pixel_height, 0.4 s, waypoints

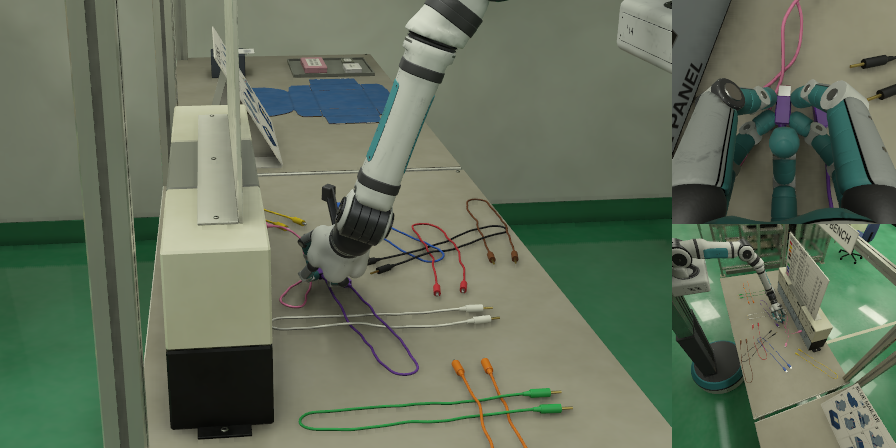R -19 682 1596, -25 65 71, 73 61 -30, 22, tips 0 -25 147, 23 -8 147, 8 9 144, 13 -17 93, -13 -7 146. Base. Camera 716, 0 35 94, 100 0 0

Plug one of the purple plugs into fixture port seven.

R322259057500500500485i500500500m490491492r500500500l511508493
